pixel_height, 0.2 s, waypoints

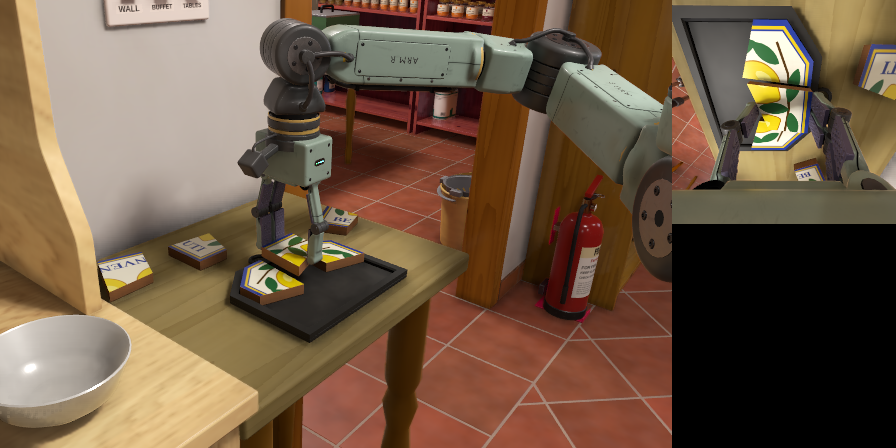R -44 357 738, 0 100 0, -79 0 61, 64. Base. Camera 409, 2 41 91, 100 -4 0

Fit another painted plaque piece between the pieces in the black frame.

R291244048500500500491 B500500500
